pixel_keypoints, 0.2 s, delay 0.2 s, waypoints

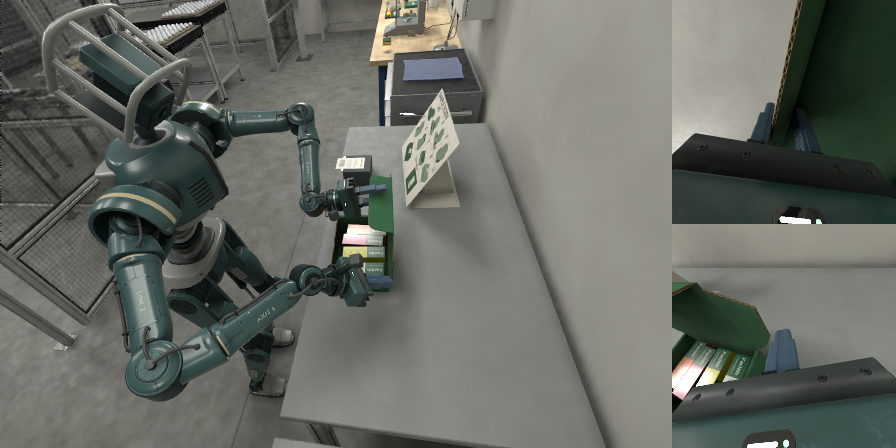R 120 139 774, 87 11 47, 30 64 -70, 0. L 132 -85 893, 97 -14 -22, 25 69 68, 27. Base. Camera 1701, -11 -71 -69

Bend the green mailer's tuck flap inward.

R506583500546578504550591497 L498438455539460500545429476 B500500500
